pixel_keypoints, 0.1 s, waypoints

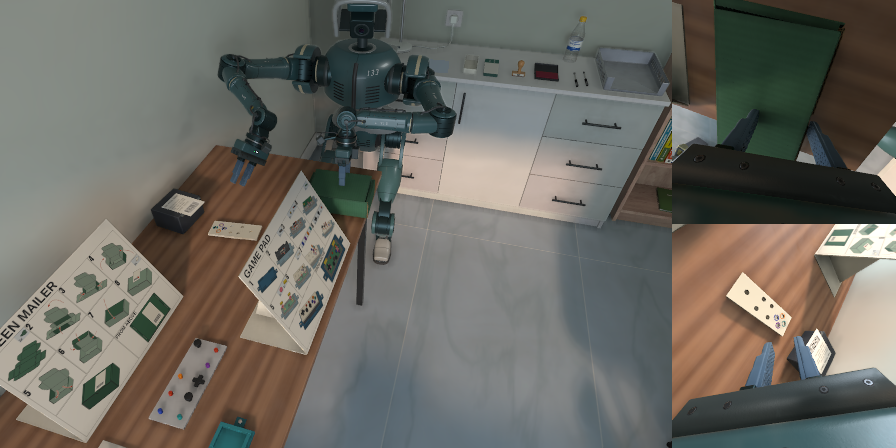R -309 -138 1479, -41 90 11, -58 -17 -79, 28. L 29 -160 1591, -3 85 53, 23 -51 83, 67. Base. Camera 1048, -1 -73 -68

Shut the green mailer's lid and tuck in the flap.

R417391501404444498393435499 L509388510510428511505445506 B500500500
